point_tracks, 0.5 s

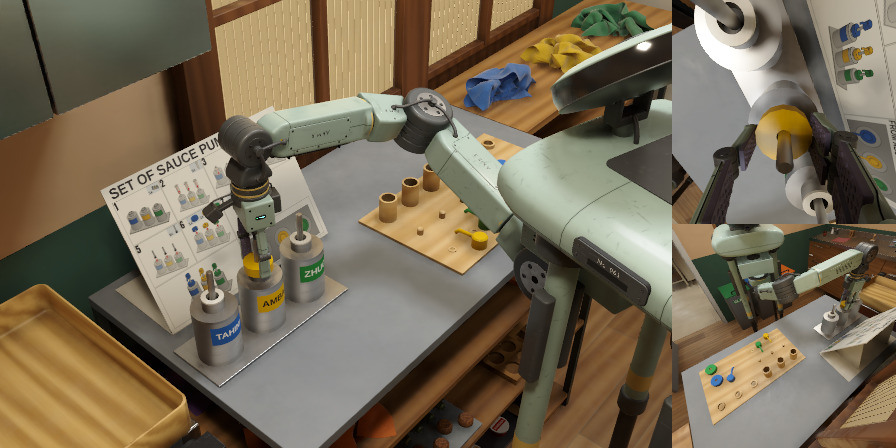R -139 63 1406, 3 80 60, -41 -54 74, 53. Base. Camera 1042, -3 -80 -60
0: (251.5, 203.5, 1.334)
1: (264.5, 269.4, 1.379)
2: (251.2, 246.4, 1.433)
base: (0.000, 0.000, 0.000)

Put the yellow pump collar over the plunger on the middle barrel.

0: (250.6, 204.3, 1.334)
1: (241.1, 267.4, 1.387)
2: (270.9, 249.9, 1.425)
